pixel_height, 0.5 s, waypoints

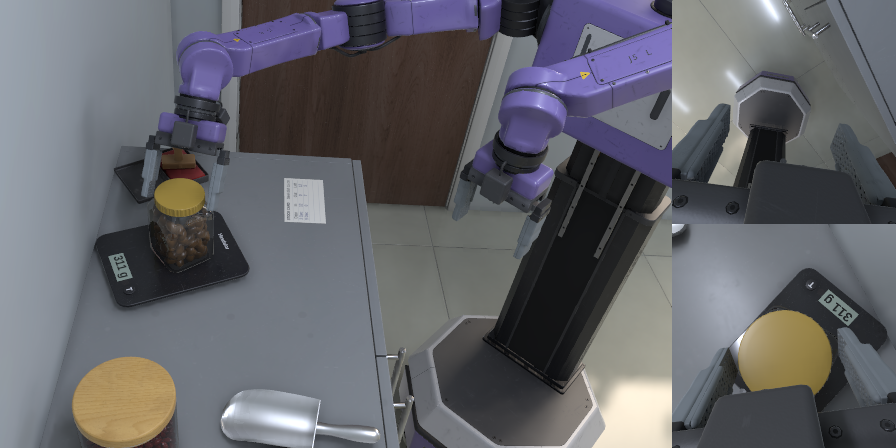R -160 745 864, -11 82 -57, -98 1 20, 94. L 297 661 755, 0 100 0, -75 0 67, 94. Camera 884, 8 67 74, 99 -11 0

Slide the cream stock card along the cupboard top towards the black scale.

R183177167500499500500 L491227223
